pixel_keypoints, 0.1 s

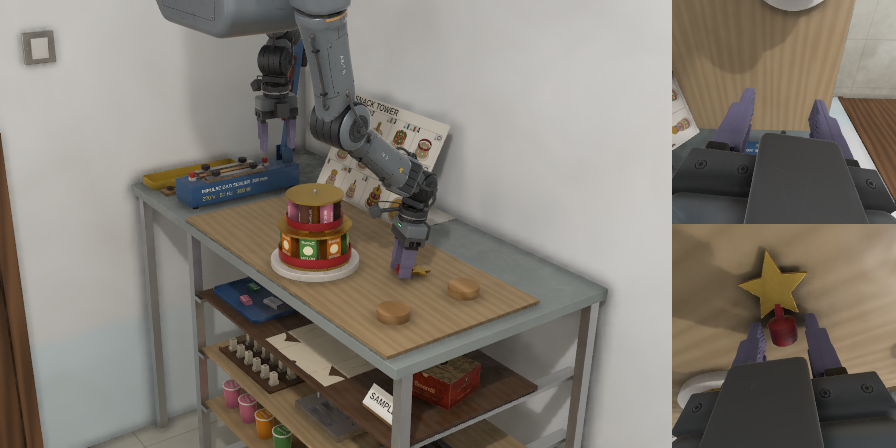R 151 103 2131, -17 93 33, 28 37 -89, 44. L -144 -196 2250, 0 92 38, -91 16 -39, 60. Base. Camera 935, 1 -92 -38

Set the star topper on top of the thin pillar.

R574494500559557500568574500 L440309500
